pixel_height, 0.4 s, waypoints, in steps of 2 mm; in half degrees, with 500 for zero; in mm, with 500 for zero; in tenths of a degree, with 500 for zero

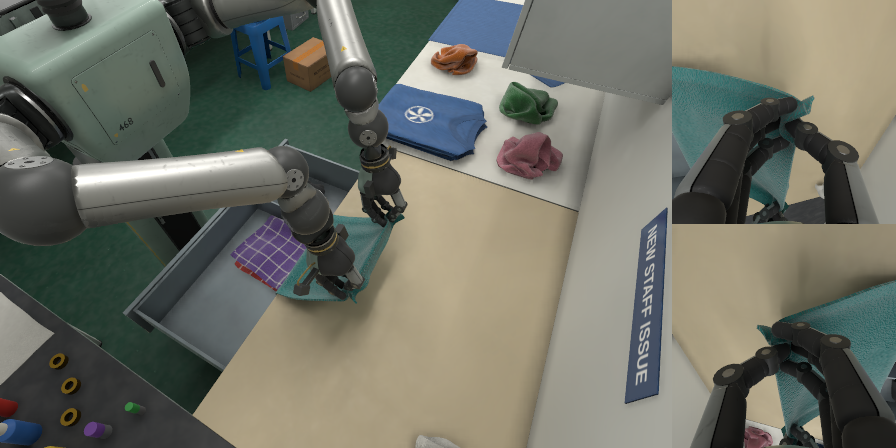R -9 670 329, 26 96 -9, -83 27 49, 0, tips 0 -3 142, 23 -2 142, 0 15 147, -23 1 143. L 90 672 508, 21 96 -17, 85 -26 -46, 2, tips 0 10 145, 23 3 145, 0 -10 148, -23 1 144. Base. Camera 1592, -4 81 59, 100 4 0

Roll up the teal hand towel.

R342275477497500496500t500515490i500499499m500483494r500495498 L383204476497500496498t500483492i500505497m500513495r500503498 B500500500
